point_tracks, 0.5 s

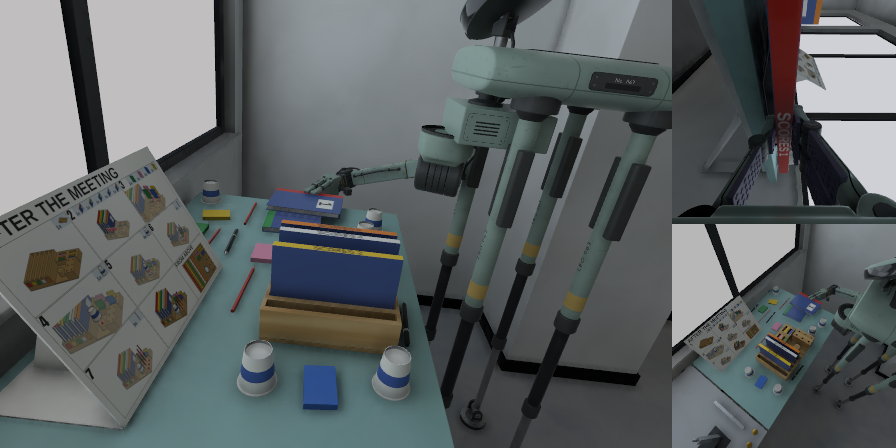R -81 -96 1321, -49 31 -81, 10 -91 -41, 16. Base. Camera 1269, 10 -91 -41
0: (328.9, 185.9, 1.418)
1: (310.6, 199.2, 1.328)
2: (311.4, 189.3, 1.314)
base: (0.000, 0.000, 0.000)

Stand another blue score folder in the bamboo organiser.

0: (325.3, 175.2, 1.393)
1: (310.4, 186.4, 1.293)
2: (312.5, 178.7, 1.282)
